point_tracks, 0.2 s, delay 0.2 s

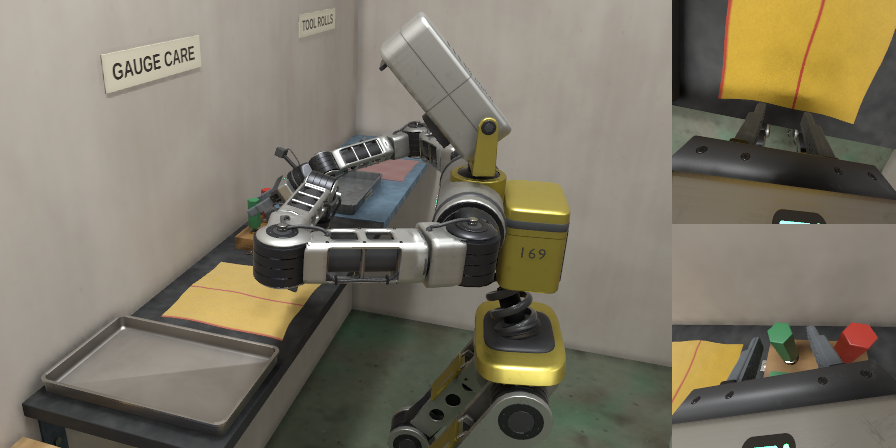R -206 -44 1616, -84 47 26, 7 -39 92, 62. L -78 114 1314, -23 87 44, 32 -36 88, 50. Base. Camera 1553, 1 -92 -39
0: (293.2, 182.8, 1.584)
1: (251.5, 211.6, 1.578)
2: (257.4, 200.0, 1.653)
10: (309.6, 228.0, 1.261)
11: (303.8, 270.7, 1.345)
12: (291.3, 285.4, 1.283)
base: (0.000, 0.000, 0.000)

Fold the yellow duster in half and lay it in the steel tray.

0: (301.9, 178.0, 1.566)
1: (261.5, 209.0, 1.564)
2: (267.3, 198.2, 1.636)
10: (305.6, 228.9, 1.273)
11: (299.8, 271.7, 1.354)
12: (288.3, 285.4, 1.297)
